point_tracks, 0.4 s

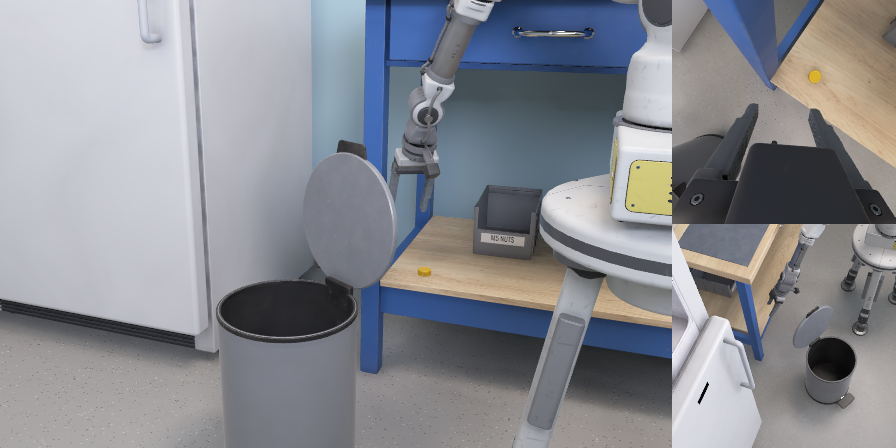R 151 -38 1457, -8 75 65, 99 -3 16, 60. Camera 607, 0 -95 -31
0: (415.1, 158.9, 1.379)
1: (387.9, 205.6, 1.451)
2: (424.5, 204.6, 1.464)

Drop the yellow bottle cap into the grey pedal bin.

0: (434.1, 192.8, 1.444)
1: (405.8, 235.6, 1.515)
2: (439.7, 232.9, 1.534)
